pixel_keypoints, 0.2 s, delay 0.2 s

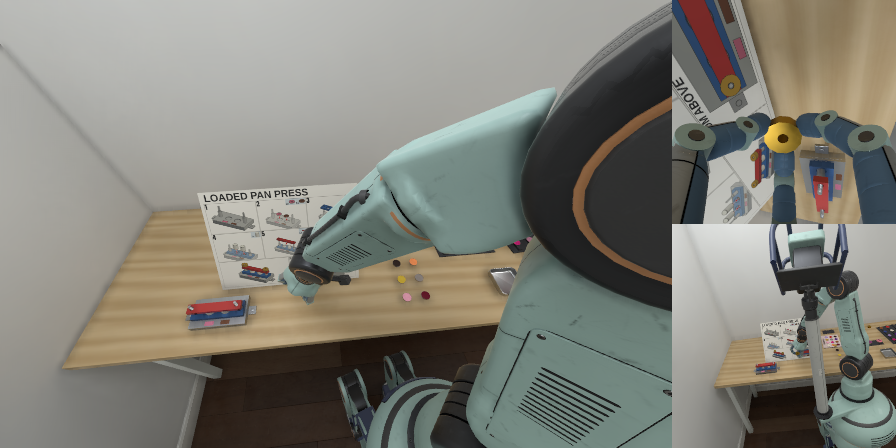R -94 158 591, -25 42 87, -56 68 -48, 24, tips 0 -21 146, 17 10 146, -17 10 146. Base. Camera 659, 0 -64 -77

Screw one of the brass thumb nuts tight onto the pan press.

R428581486428588476426605489t500509496i491494496m510493495 B500500500
